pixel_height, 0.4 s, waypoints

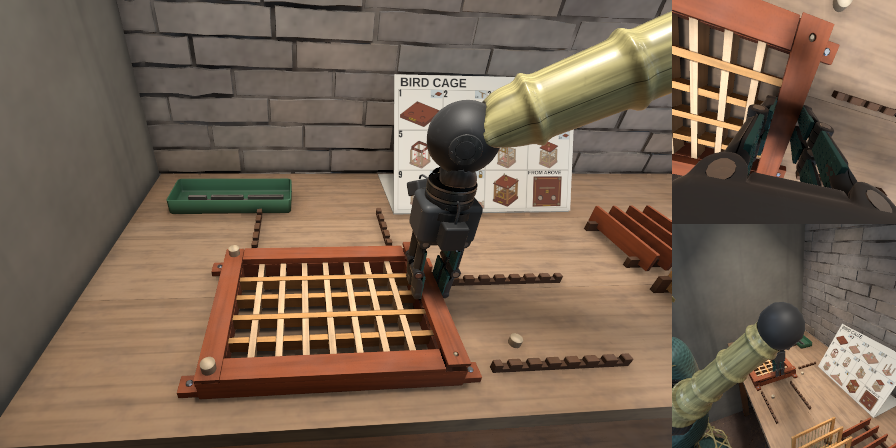R 161 394 430, 0 100 0, 100 0 8, 29. Camera 450, 2 57 82, 100 -4 0

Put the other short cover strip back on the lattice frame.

R426283047500500500471
